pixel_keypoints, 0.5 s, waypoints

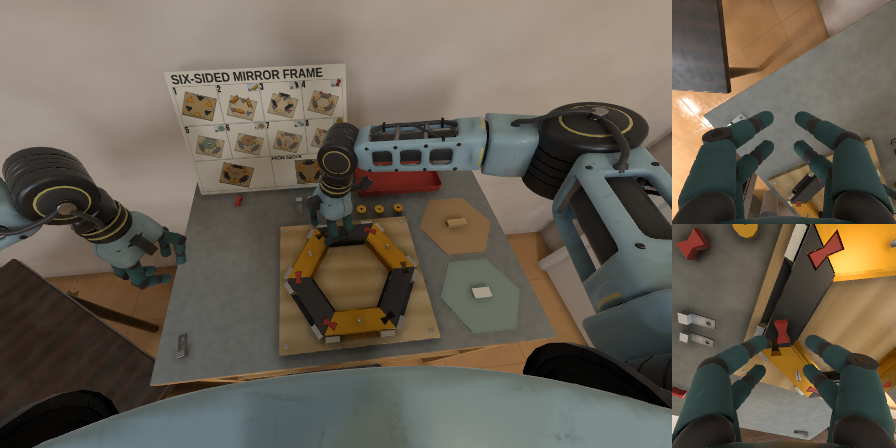R -18 9 601, -12 59 80, 52 72 -46, 39, tips 19 -25 131, 19 30 131, -19 30 131, -19 -29 131. L -317 74 479, 0 53 85, 41 -78 48, 21, tips 19 19 131, 19 -19 131, -19 -19 131, -19 19 131. Base. Head -5 58. Camera 587, 0 -53 -85

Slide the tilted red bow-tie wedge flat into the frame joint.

R497453505487498494496514513t500509499i500487499m500486499r500514499 L283509500t500500500i500500500m500500500r500500500 B500500500
